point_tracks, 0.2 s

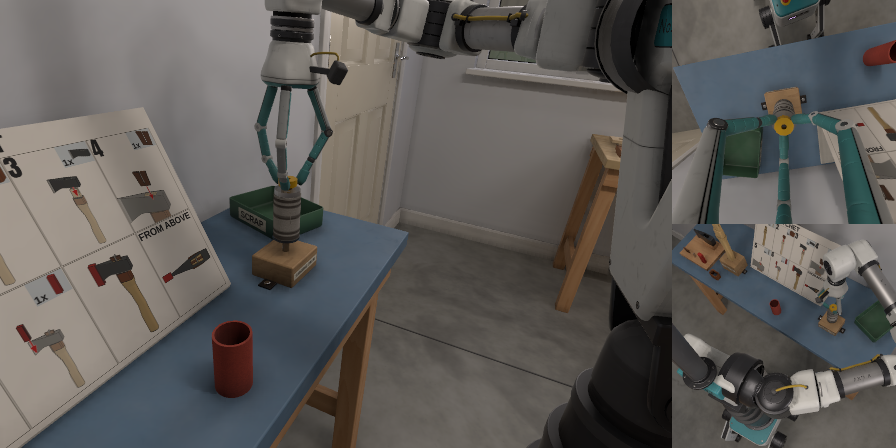R -77 -71 657, -8 90 42, -90 12 -41, 25, tips 0 -19 198, 16 9 199, -17 10 199. Camera 392, 8 -90 -43
0: (289.2, 101.1, 0.606)
1: (300.2, 177.4, 0.666)
2: (273.3, 179.5, 0.648)
3: (0.000, -0.019, 0.198)
4: (0.016, 0.009, 0.199)
5: (-0.017, 0.010, 0.199)

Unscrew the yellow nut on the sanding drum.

0: (289.0, 101.3, 0.606)
1: (301.7, 179.4, 0.659)
2: (272.3, 177.6, 0.656)
4: (0.017, 0.010, 0.199)
5: (-0.018, 0.011, 0.199)
